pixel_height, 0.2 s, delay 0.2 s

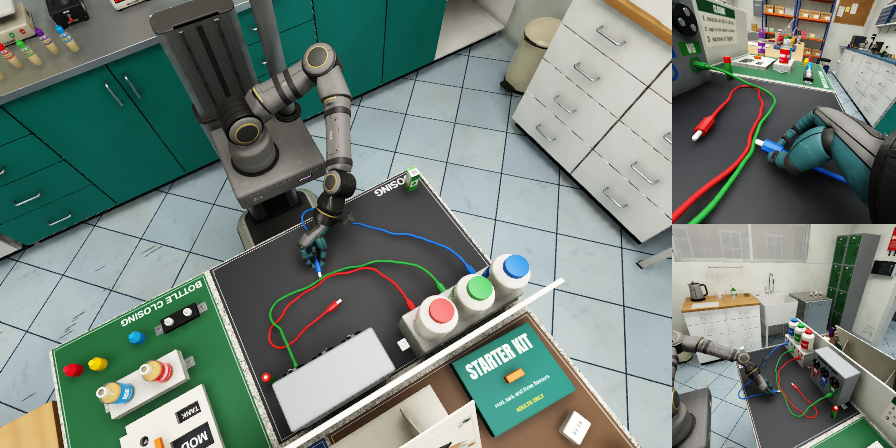R -104 888 330, 17 79 -59, -96 -2 -30, 2, tips 15 28 104, 13 50 105, 6 37 55. Base. Camera 899, -6 89 45, 100 6 0

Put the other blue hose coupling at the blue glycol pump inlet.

R314262061502497498498t500515495i503487495m500501498 B500500500
